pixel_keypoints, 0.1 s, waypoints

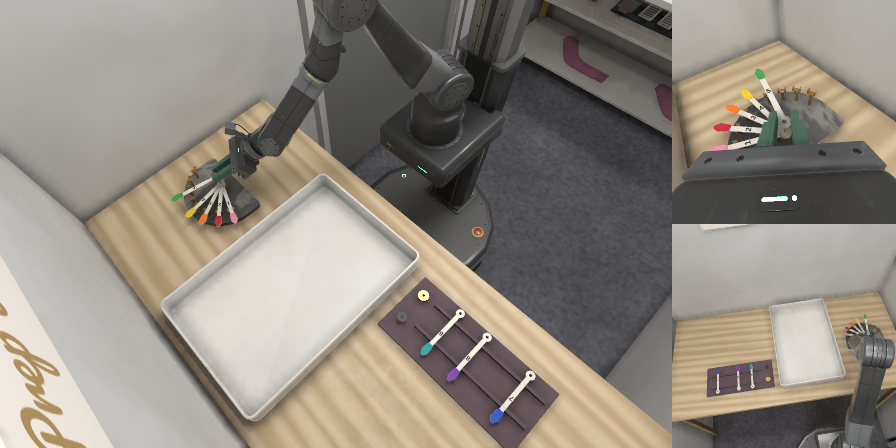R -321 -138 1196, -79 43 43, -20 -85 49, 18. Base. Camera 1864, -7 -49 -87

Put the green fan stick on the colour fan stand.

R413392505382430508382421501
